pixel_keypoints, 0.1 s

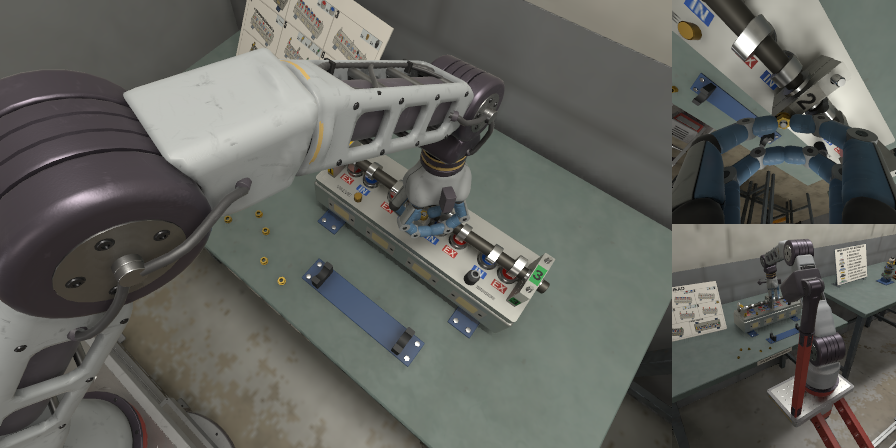R 152 3 639, 5 59 81, 99 -14 4, 11, tips 18 -13 131, 18 14 131, -18 5 129, -18 -6 129. Base. Camera 1639, -1 -42 -91

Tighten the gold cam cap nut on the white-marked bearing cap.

R602429501577498506588504498t501513492i500478487m500484490r500515490 B500500500
